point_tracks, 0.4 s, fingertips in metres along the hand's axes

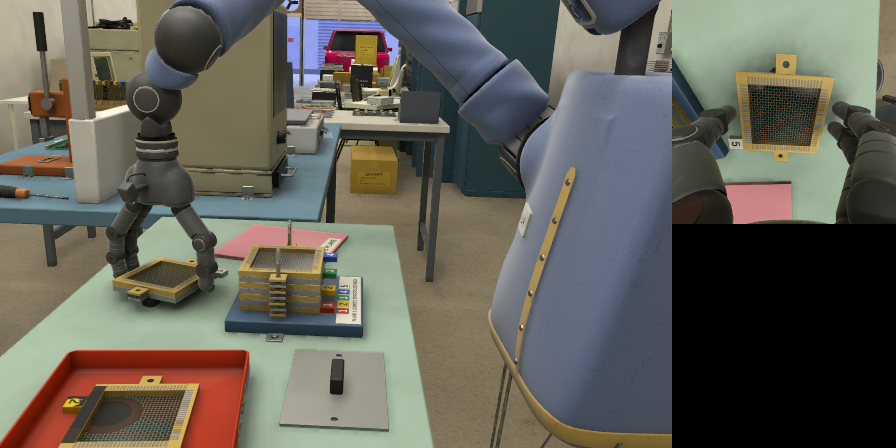R -266 72 920, -3 96 29, -93 -13 35, 127, tips 0 -76 176, 15 74 178, -15 74 178. Base. Camera 379, 3 -96 -29
0: (159.1, 194.1, 0.886)
1: (203.9, 277.0, 0.895)
2: (125.3, 261.9, 0.946)
3 thumb: (0.000, -0.076, 0.176)
4 index: (0.015, 0.074, 0.178)
5 middle: (-0.015, 0.074, 0.178)
base: (0.000, 0.000, 0.000)

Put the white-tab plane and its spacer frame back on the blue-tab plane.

0: (159.6, 199.4, 0.888)
1: (204.2, 282.2, 0.897)
2: (125.7, 266.7, 0.948)
3 thumb: (0.000, -0.076, 0.177)
4 index: (0.015, 0.073, 0.178)
5 middle: (-0.015, 0.075, 0.178)
